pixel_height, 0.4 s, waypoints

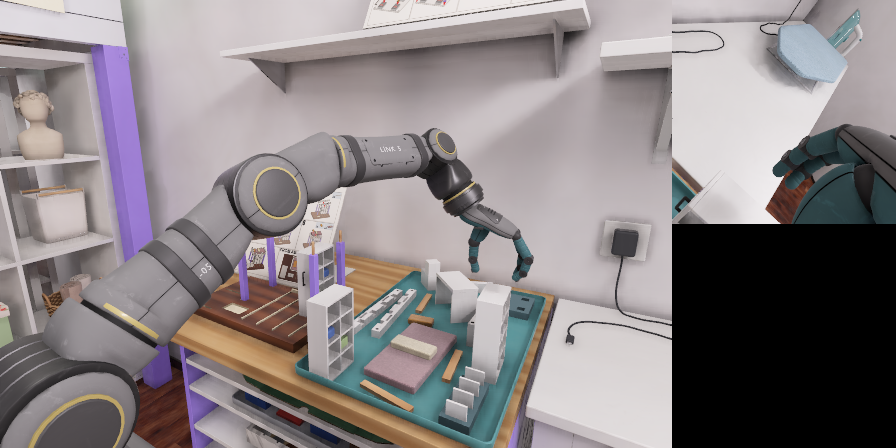R 257 247 624, 5 100 8, 86 -1 -50, 51, tips 12 8 105, 20 71 106, 5 71 105. Base. Camera 438, 0 26 97, 100 2 0

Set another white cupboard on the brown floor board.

R494295143502502500499t500500500i500500500m500500500 B500500500
